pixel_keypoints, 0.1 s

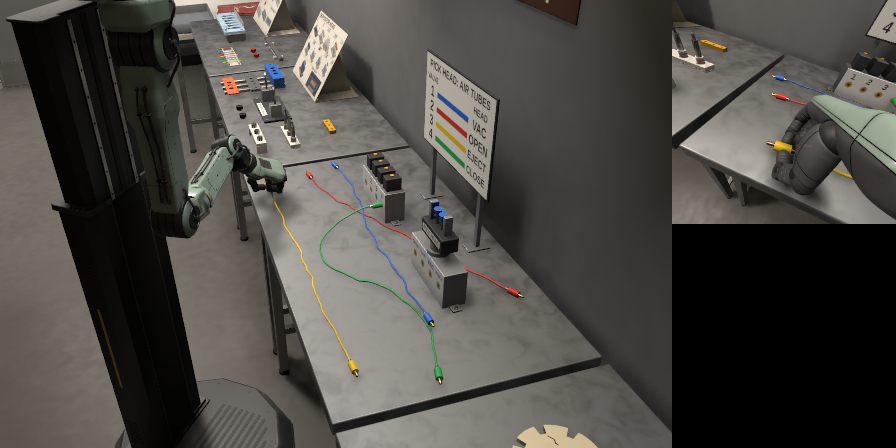R -211 -109 2015, -8 60 79, 95 -19 24, 2, tips 22 39 128, 24 68 131, 8 53 82, -13 49 74. Base. Camera 1862, -4 -85 -53

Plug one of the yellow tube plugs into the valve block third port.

R432405498430444498434443497t501504499i501497498m500500496r500501497 B500500500
